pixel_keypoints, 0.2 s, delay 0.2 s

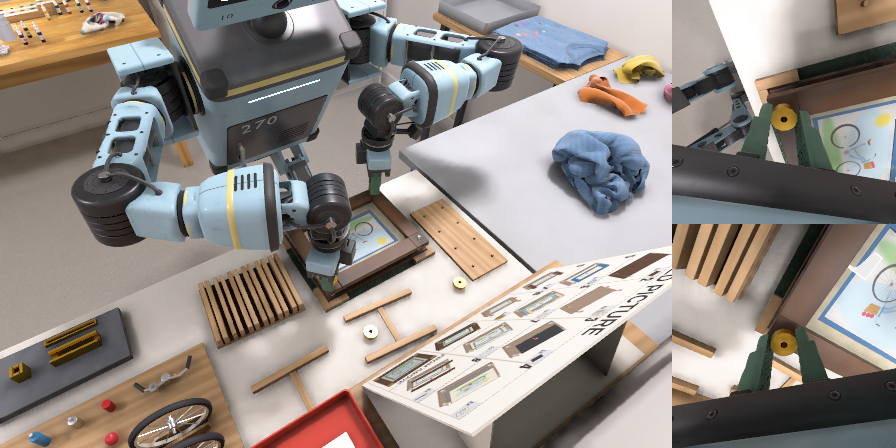R -11 104 763, 2 65 76, 28 -73 62, 26. L 90 -93 932, 2 66 75, 5 75 -66, 25. Base. Camera 706, -1 -66 -75

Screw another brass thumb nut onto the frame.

R492524509491593511496570504 L540382506538451508536435502 B500500500
